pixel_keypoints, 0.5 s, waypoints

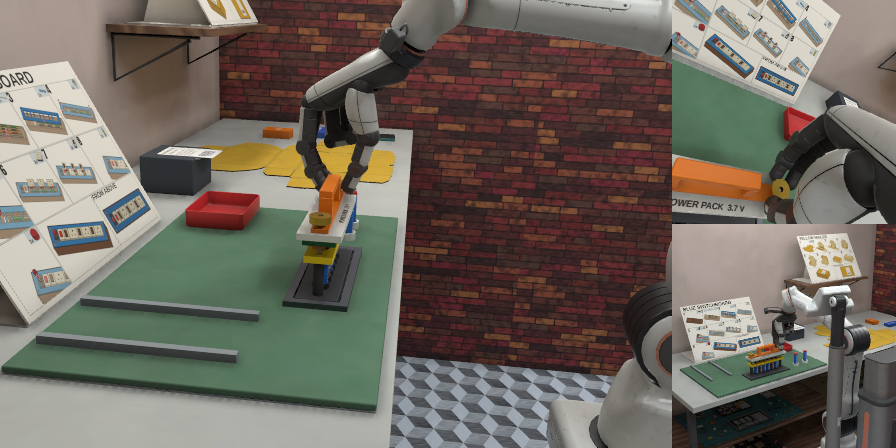R 2 -66 988, -2 95 30, -88 -16 45, 18, tips 23 48 176, 33 86 177, 8 87 177, -14 57 88, -30 57 80. Base. Camera 368, 4 -95 -30

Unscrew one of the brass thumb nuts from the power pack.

R505305500509429511493428490t499517495i499494498m500492496r499502492l500502494 B500500500
